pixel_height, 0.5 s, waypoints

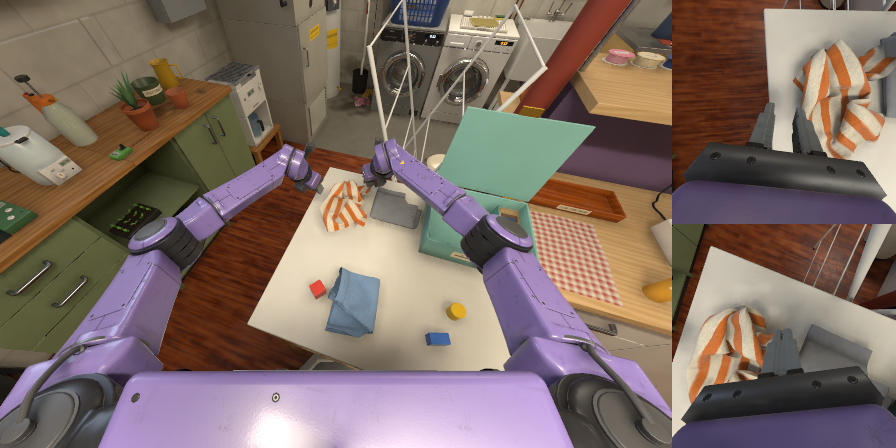R 125 590 601, -10 90 42, 97 0 24, 2. L -72 581 565, 25 88 40, 85 0 -52, 27. Base. Head 0 55. Camera 652, 0 82 57, 100 0 0

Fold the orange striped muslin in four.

R377178099504500500499 L315187071 B500500500 E501500
